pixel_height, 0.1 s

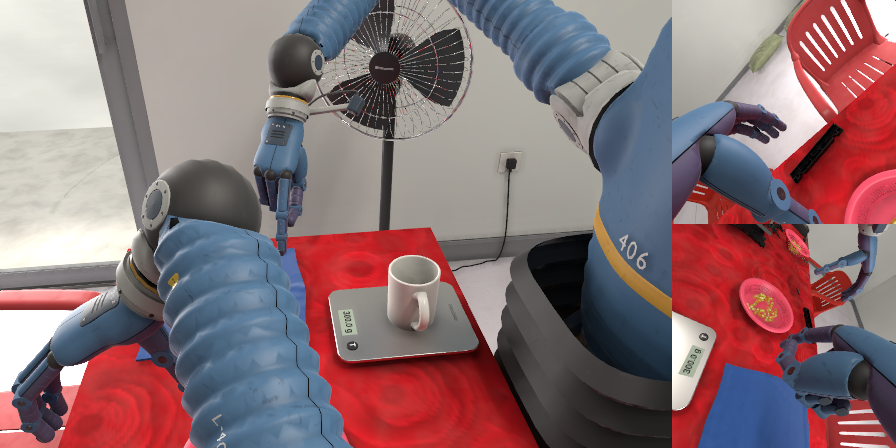R -75 448 734, 0 100 1, -27 0 -96, 0, tips 35 90 107, 30 118 142, 6 30 68, -9 29 62. L -201 428 361, 0 100 0, 99 0 12, 116, tips 15 27 139, 23 -111 142, 6 -111 142, -10 -112 137. Camera 627, 0 53 85, 100 1 0

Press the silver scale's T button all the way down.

R309247142500481499500t500500501i500500500m500500501r500500500 L129403198500500500500
